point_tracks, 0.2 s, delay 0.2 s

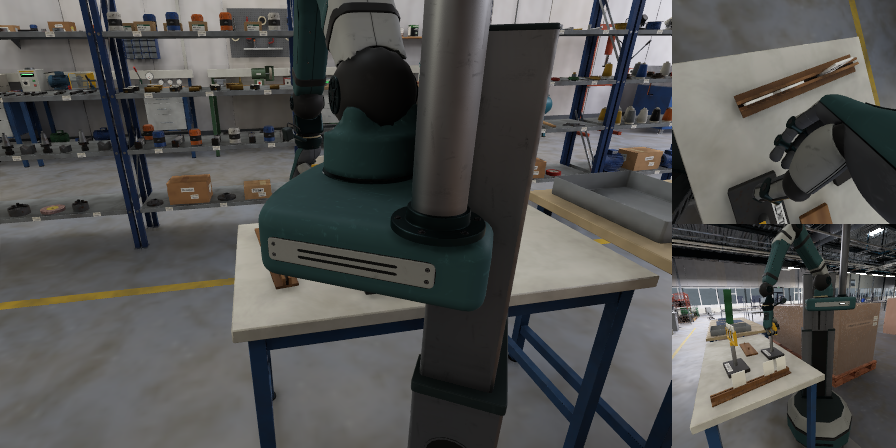R -51 -51 989, 42 90 -9, -55 33 77, 22, tips 15 4 125, 21 41 115, 5 42 112. Base. Camera 552, -1 -92 -39
0: (293.6, 158.6, 0.999)
1: (318.4, 199.0, 0.973)
2: (309.6, 205.4, 1.005)
3: (0.015, 0.004, 0.125)
4: (0.021, 0.041, 0.115)
5: (0.005, 0.042, 0.112)
base: (0.000, 0.000, 0.000)

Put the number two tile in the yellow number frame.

0: (261.2, 185.3, 0.967)
1: (298.5, 219.2, 0.996)
2: (285.3, 227.3, 1.011)
5: (0.005, 0.041, 0.112)
